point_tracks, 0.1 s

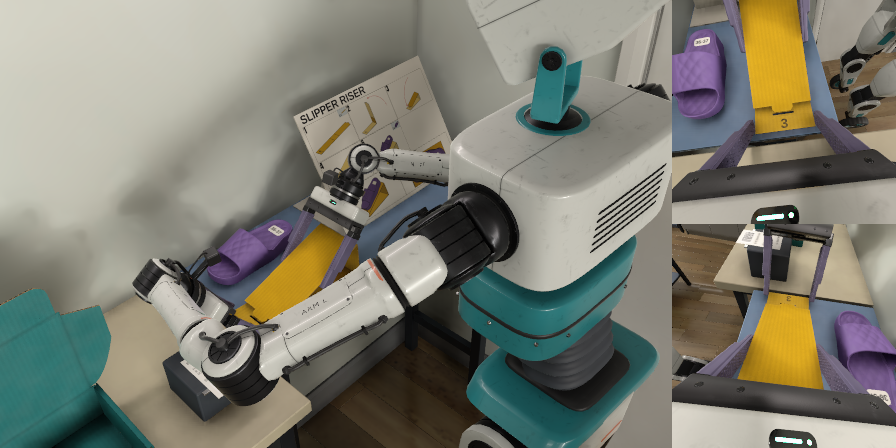R -61 96 1398, -45 89 6, -69 -40 60, 111. L -178 193 1327, 47 38 80, 70 40 -60, 111. Base. Camera 964, -6 -80 -60
0: (331.6, 217.9, 1.390)
1: (327.1, 283.5, 1.358)
2: (284.9, 255.8, 1.437)
10: (207.0, 303.7, 1.231)
11: (265.7, 337.4, 1.288)
12: (224.9, 305.2, 1.366)
base: (0.000, 0.000, 0.000)

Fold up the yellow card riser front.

0: (331.6, 217.9, 1.391)
1: (325.8, 282.4, 1.361)
2: (286.3, 257.0, 1.434)
10: (209.5, 297.6, 1.227)
11: (264.9, 332.1, 1.288)
12: (227.3, 302.5, 1.359)
